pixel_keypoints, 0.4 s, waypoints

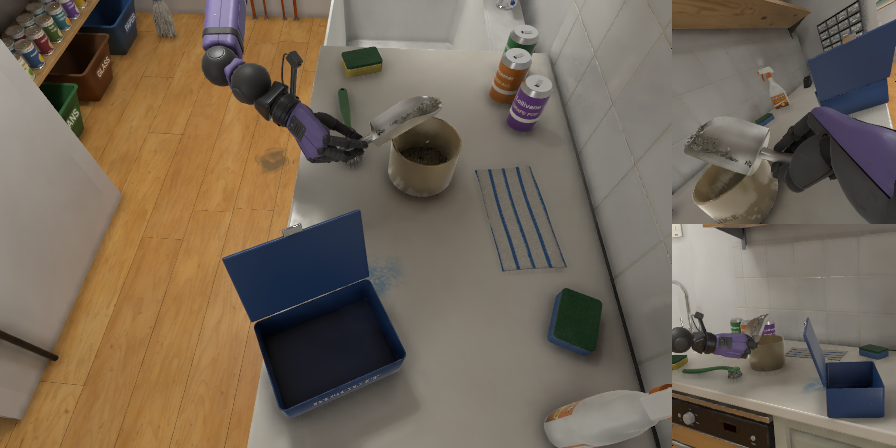R 43 -153 792, 91 17 38, 11 78 -61, 10, tips 14 33 122, 23 58 122, 6 58 122, -8 29 64, -17 31 57. Base. Camera 710, -3 -53 -85

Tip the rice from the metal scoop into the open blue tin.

R462356507521372497523383505t504521492i498489496m500492496r500500500l501500501 B500500500
